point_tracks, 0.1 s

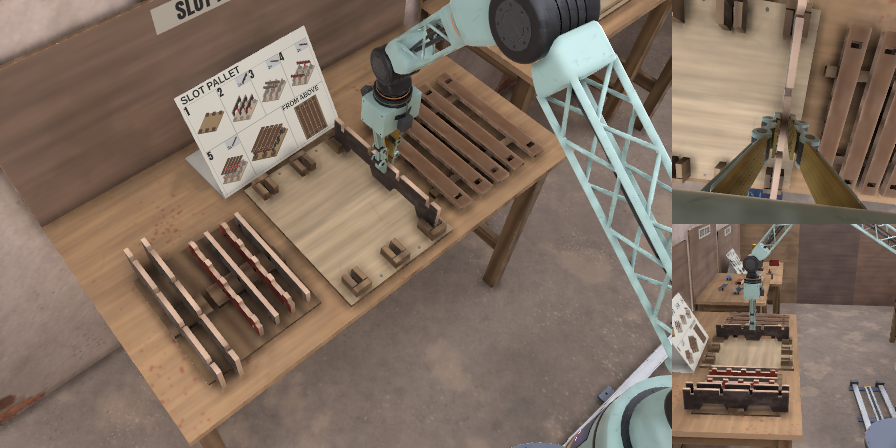R 128 -163 1639, -1 56 83, 77 -53 36, 11. Base. Camera 2171, 1 -56 -83
0: (387.4, 128.9, 1.540)
1: (379.5, 163.4, 1.634)
2: (388.4, 157.5, 1.645)
base: (0.000, 0.000, 0.000)

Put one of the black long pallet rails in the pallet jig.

0: (387.2, 131.6, 1.547)
1: (380.9, 164.6, 1.643)
2: (386.5, 160.8, 1.651)
